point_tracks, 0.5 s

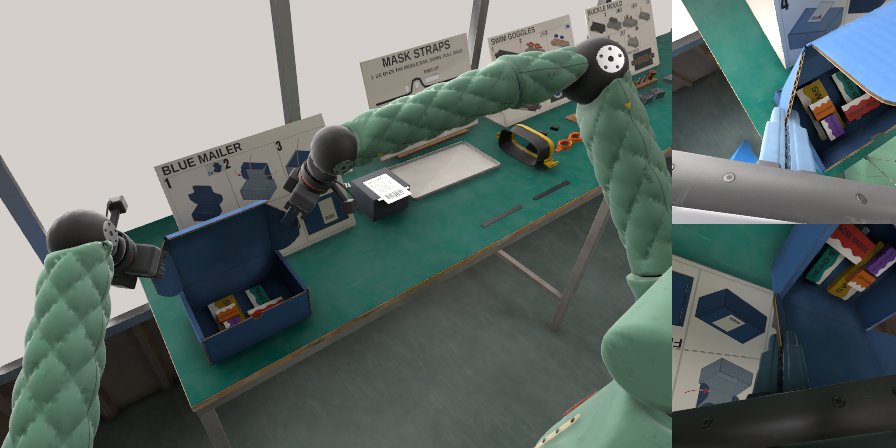R -99 -11 943, -47 57 67, -27 63 -73, 2. L -332 89 835, 12 32 94, 99 8 -15, 2. Base. Camera 782, -4 -76 -64
0: (312.5, 180.9, 0.862)
1: (289.4, 214.4, 0.951)
2: (285.6, 221.0, 0.935)
10: (117.9, 255.1, 0.722)
11: (160.4, 271.8, 0.833)
12: (149.5, 270.7, 0.837)
base: (0.000, 0.000, 0.000)

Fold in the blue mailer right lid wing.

0: (300.0, 192.9, 0.833)
1: (285.5, 220.8, 0.936)
2: (278.8, 226.0, 0.924)
10: (145.4, 253.9, 0.724)
11: (171.6, 270.7, 0.838)
12: (160.4, 272.6, 0.836)
